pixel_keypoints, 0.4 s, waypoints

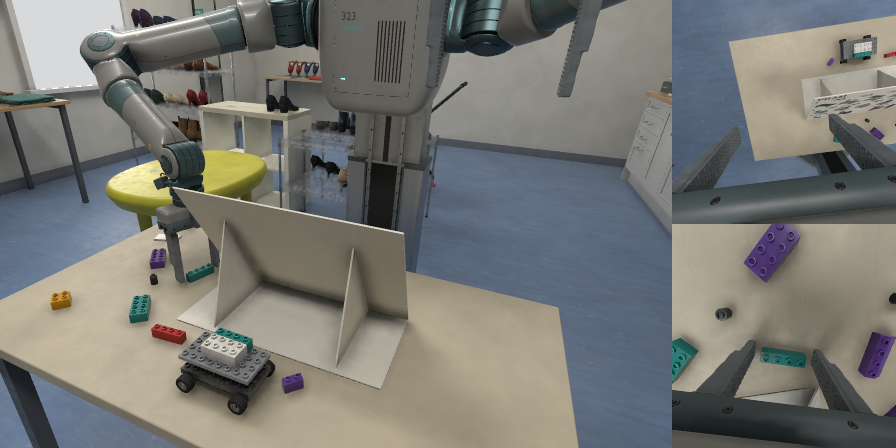R -321 104 917, -2 91 42, 65 -31 70, 82. L 179 -160 439, -3 91 42, -92 -19 34, 128. Base. Camera 1249, 3 -91 -42

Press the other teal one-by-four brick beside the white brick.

R357495501349573514375557487 L682116501592279500732292500 B500500500
